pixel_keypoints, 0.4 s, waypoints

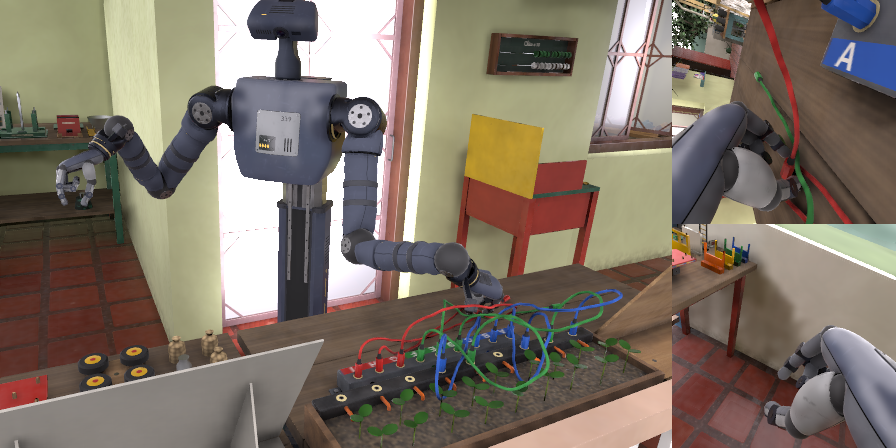R -646 -59 1321, 1 100 -7, -83 -3 -56, 15, tips 15 25 124, 15 68 126, 6 43 74, -10 40 66, -21 39 59. L 342 210 1282, -5 67 74, -99 7 -12, 11, tips 13 -28 125, 15 -65 126, 7 -43 75, -10 -40 66, -21 -39 59. Base. Camera 611, 4 -95 -32

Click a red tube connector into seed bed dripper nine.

R241392500245464498234462501t500500500i500500500m500500500r500500499l500500500 L654586501636629501645629500t502490500i501511499m500500500r500500500l500500500 B500500500
